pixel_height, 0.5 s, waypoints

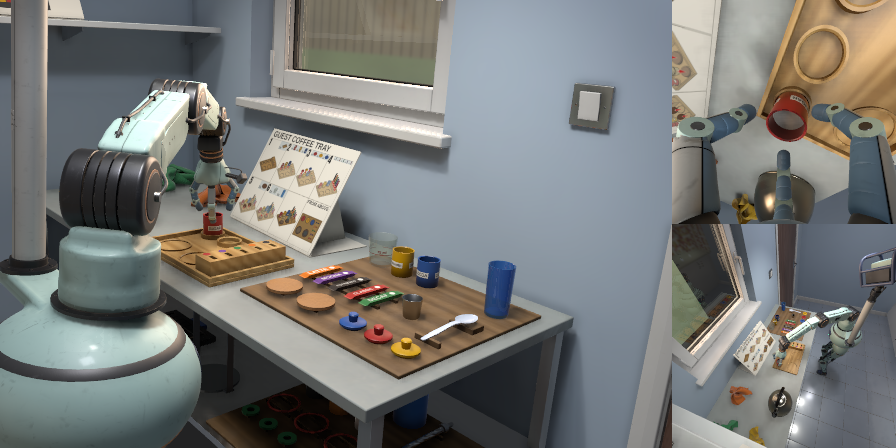R -299 473 1719, 0 97 23, -81 14 -57, 72, tips 0 -44 146, 38 22 147, -38 22 147. Base. Camera 560, 1 28 96, 100 -5 0

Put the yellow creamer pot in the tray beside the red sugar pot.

R246196136500541504501t500499500i501500500m499500500 B500500500
